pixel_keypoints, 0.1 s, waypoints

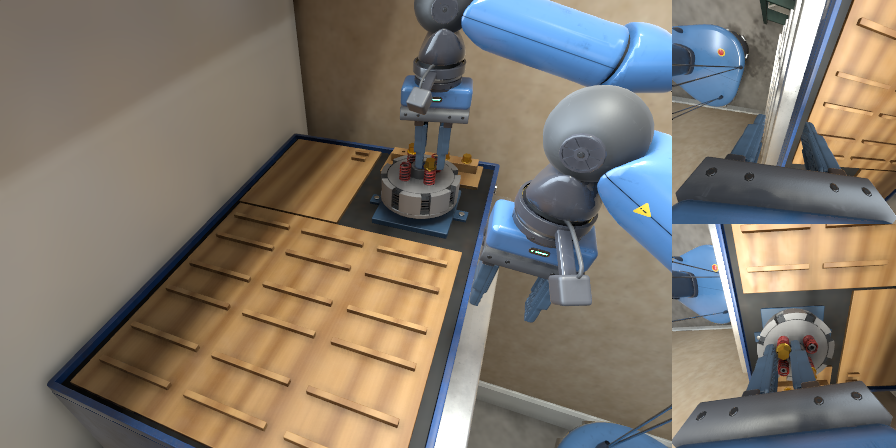R 148 -103 668, 6 77 64, -96 -12 24, 22. L 197 87 497, -5 71 70, -94 -27 21, 52. Base. Camera 476, -6 -77 -64

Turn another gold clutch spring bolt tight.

R600288500605396511580403489 L705500501 B501500500
